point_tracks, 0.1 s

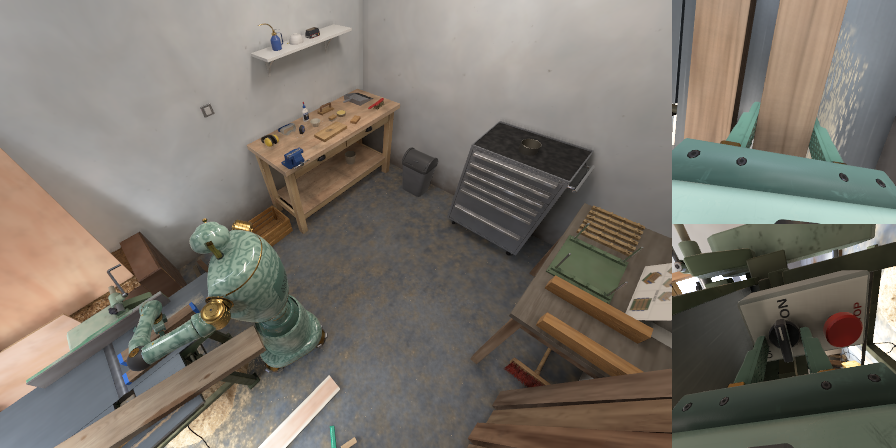R -816 496 1788, -73 55 -41, 8 65 75, 42. L -937 581 1449, -14 79 59, -69 -51 52, 55. Base. Camera 2236, -8 -65 -75
0: (227.7, 286.2, 1.837)
1: (209.6, 295.9, 1.765)
2: (213.5, 300.1, 1.811)
10: (154.4, 318.3, 1.377)
11: (157.7, 326.4, 1.468)
12: (162.6, 336.5, 1.429)
base: (0.000, 0.000, 0.000)

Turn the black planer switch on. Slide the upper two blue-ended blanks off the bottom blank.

0: (227.8, 286.2, 1.837)
1: (209.7, 295.9, 1.765)
2: (213.6, 300.0, 1.811)
10: (155.8, 319.2, 1.385)
11: (159.2, 327.9, 1.473)
12: (163.4, 336.5, 1.440)
